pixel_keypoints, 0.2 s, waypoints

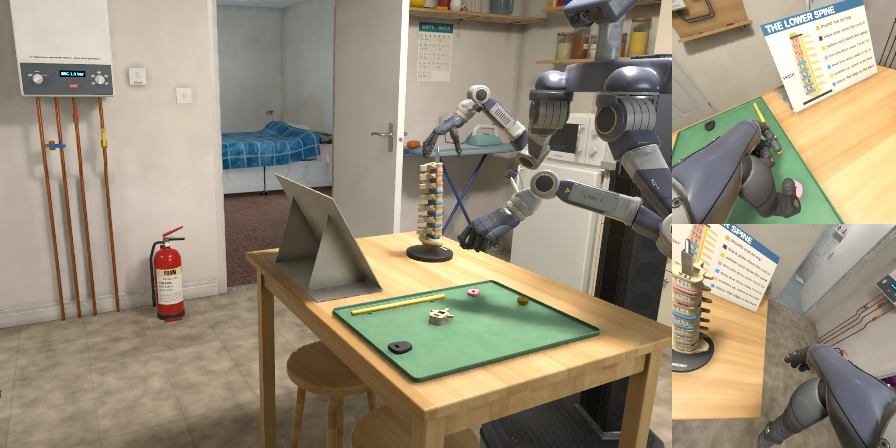R 377 -242 1939, -1 97 24, -100 0 -5, 96, tips 15 -12 123, 21 106 124, 4 106 125, -13 107 122, -28 104 102. L 362 66 1424, -13 78 61, 96 -6 29, 25, tips 17 -19 107, 16 -75 108, 6 -44 74, -10 -41 65, -21 -40 58. Base. Camera 1275, 1 -97 -25

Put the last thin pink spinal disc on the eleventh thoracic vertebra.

R608344500622396500589396500 L654484500647538502630540497t500501500i501500501m500501499r500500501l501500500 B500500500
